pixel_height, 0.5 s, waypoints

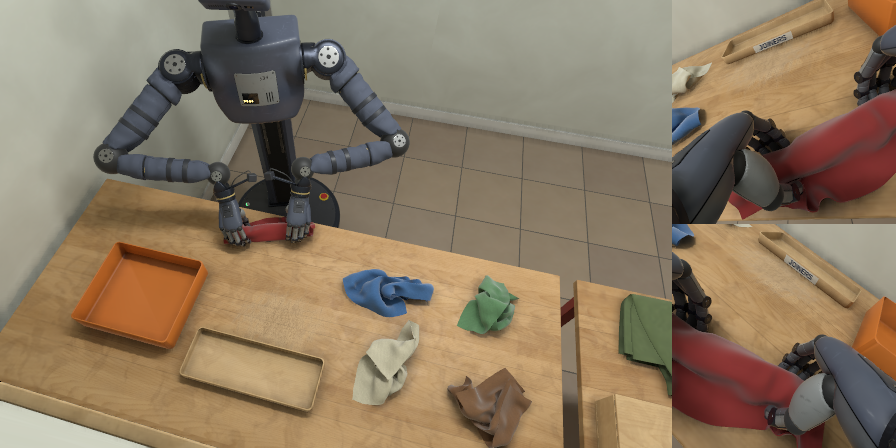R -309 1201 724, 23 97 1, 6 0 -100, 46, tips 15 16 124, 21 77 126, 4 78 125, -13 78 121, -28 80 109. L -168 1201 735, -23 97 -1, -6 0 100, 46, tips 15 -17 124, 21 -77 125, 4 -78 125, -12 -78 122, -27 -80 109. Base. Camera 1219, -1 85 53, 100 1 0

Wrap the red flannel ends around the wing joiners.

R246232017500500500480t500507500i500490500m500493500r500492500l500490500 L289229017500500501481t500498500i500508500m500507500r500508500l500508500
